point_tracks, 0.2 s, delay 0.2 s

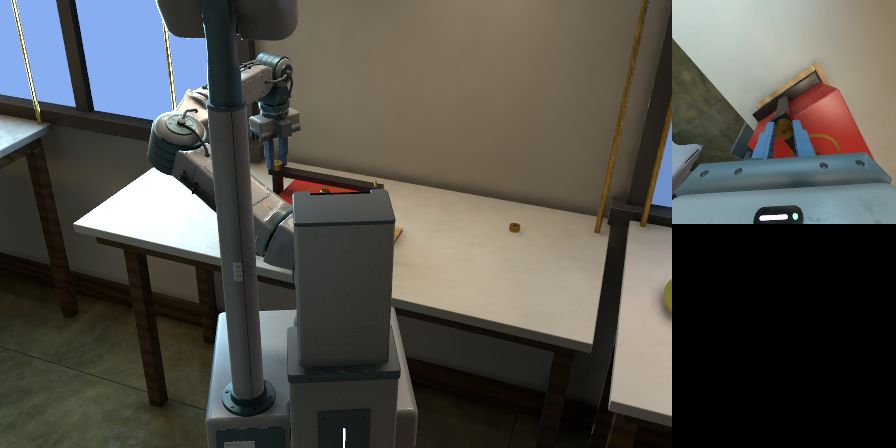R -140 -146 1728, 0 87 50, 78 -31 55, 25. Base. Camera 939, 0 -87 -50
0: (273.8, 113.3, 1.668)
1: (268.0, 163.7, 1.716)
2: (283.6, 158.6, 1.740)
base: (0.000, 0.000, 0.000)

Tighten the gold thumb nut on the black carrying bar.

0: (273.8, 113.5, 1.667)
1: (265.3, 164.7, 1.711)
2: (286.2, 158.0, 1.743)
